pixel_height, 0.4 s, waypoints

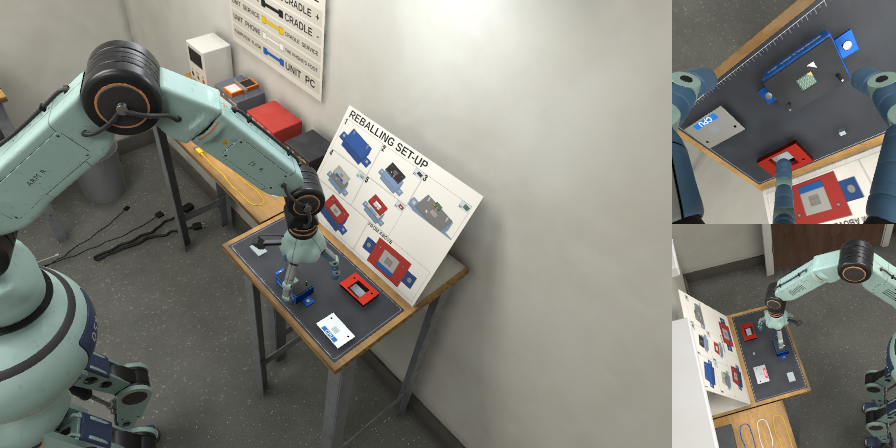R -22 867 681, 1 100 0, 41 -1 91, 122, tips 0 -69 147, 60 35 147, -60 35 147. Base. Camera 939, 4 72 70, 100 -6 0

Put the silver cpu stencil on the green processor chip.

R329300068500534501471t500510500i483491500m515491499 B500500500
